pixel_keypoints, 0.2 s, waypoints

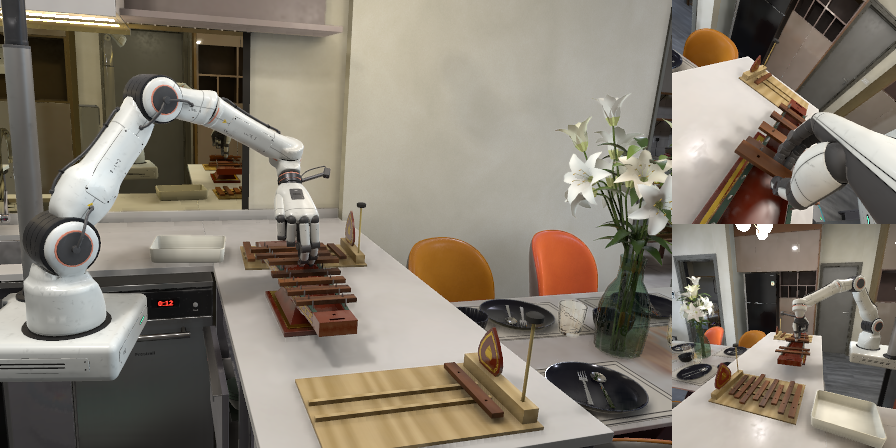R -83 86 1464, -2 97 23, 29 23 -93, 19, tips 21 45 176, 34 86 178, 9 86 178, -14 61 79, -31 59 72. Base. Camera 589, 5 -97 -24

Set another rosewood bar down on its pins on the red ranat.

R468485501467549497468554506t502524492i498487496m499487494r500500500l501500500
